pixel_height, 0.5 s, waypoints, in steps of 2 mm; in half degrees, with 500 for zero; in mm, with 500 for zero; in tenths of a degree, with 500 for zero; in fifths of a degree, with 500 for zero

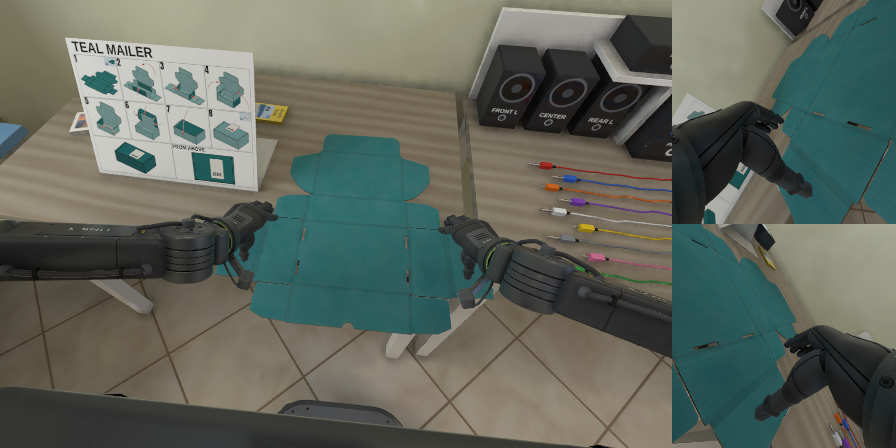R 228 524 298, 10 97 24, -32 -19 93, 81, tips 13 -10 103, 18 89 104, 3 90 105, -11 90 102, -24 88 86. L -151 523 331, -5 97 25, -48 20 -86, 81, tips 12 11 103, 18 -89 104, 3 -90 105, -11 -90 102, -24 -88 86. Base. Head 5 55. Camera 1397, 0 82 57, 100 0 0

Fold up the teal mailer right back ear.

R455250437500500500500t500500500i500500500r500500500 L258235437500500500500t501500500 B448499502
